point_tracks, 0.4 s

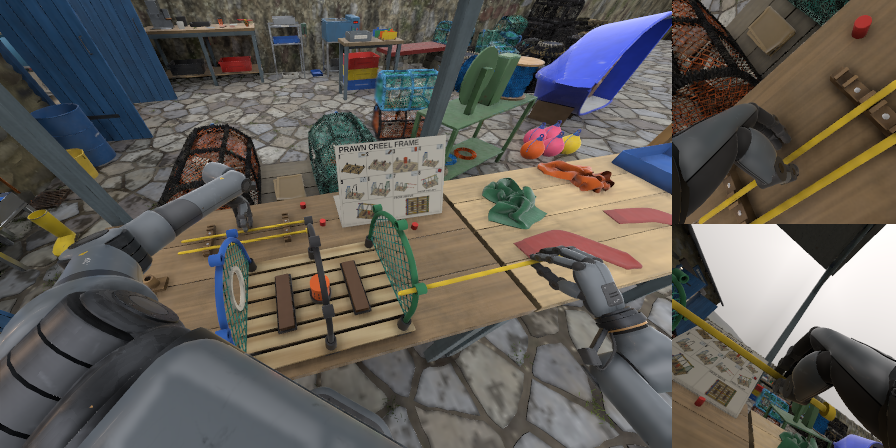R 474 86 522, -24 -30 92, -13 -93 -33, 4, tips 17 34 123, 24 54 125, 6 55 125, -13 55 120. L -332 7 831, 11 94 31, 19 29 -94, 33, tips 17 -21 123, 26 -71 125, 6 -71 125, -15 -72 121. Base. Camera 657, 0 -67 -74
0: (608.9, 289.2, 0.411)
1: (537.6, 264.3, 0.526)
2: (539.4, 255.1, 0.518)
3: (0.017, 0.034, 0.123)
4: (0.024, 0.054, 0.125)
5: (0.006, 0.055, 0.125)
6: (-0.013, 0.055, 0.120)
10: (237.8, 192.9, 0.794)
11: (244.3, 227.0, 0.806)
12: (246.9, 222.7, 0.856)
13: (0.017, -0.021, 0.123)
14: (0.026, -0.071, 0.125)
15: (0.006, -0.071, 0.125)
16: (-0.015, -0.072, 0.121)
base: (0.000, 0.000, 0.000)

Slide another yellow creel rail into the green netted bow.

0: (573.4, 299.1, 0.397)
1: (508.2, 270.5, 0.511)
2: (509.3, 262.8, 0.504)
3: (0.022, 0.055, 0.116)
4: (0.023, 0.041, 0.120)
5: (0.006, 0.051, 0.123)
6: (-0.013, 0.052, 0.119)
10: (238.4, 196.6, 0.796)
11: (245.3, 229.9, 0.815)
12: (247.2, 226.6, 0.852)
13: (0.018, -0.031, 0.122)
14: (0.025, -0.064, 0.124)
15: (0.006, -0.066, 0.124)
16: (-0.015, -0.069, 0.121)
